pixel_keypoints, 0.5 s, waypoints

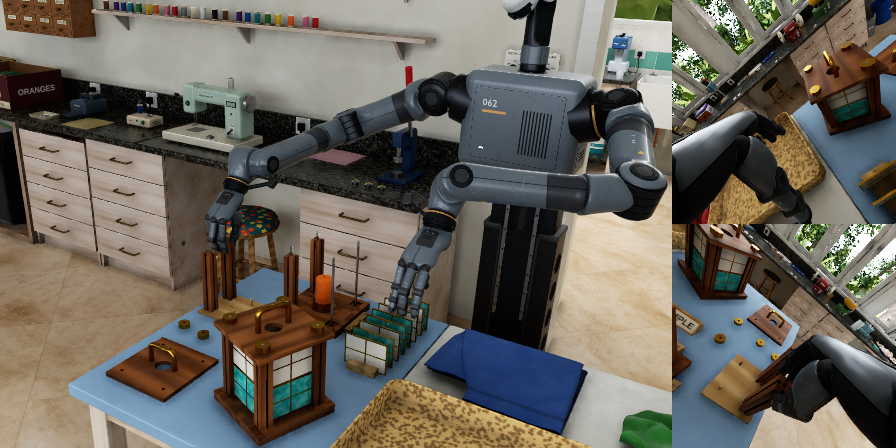R -276 53 1630, -3 93 37, -50 31 -81, 21, tips 17 27 123, 25 64 125, 6 64 124, -13 40 64. L 148 138 1251, -3 93 37, 53 -30 79, 96, tips 17 13 122, 29 -106 123, 6 -107 125, -18 -107 121. Base. Camera 824, 3 -93 -37

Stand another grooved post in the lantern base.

R389447494394513491388518498t502518495i499488496m500490496r500500495 L579519500 B500500500
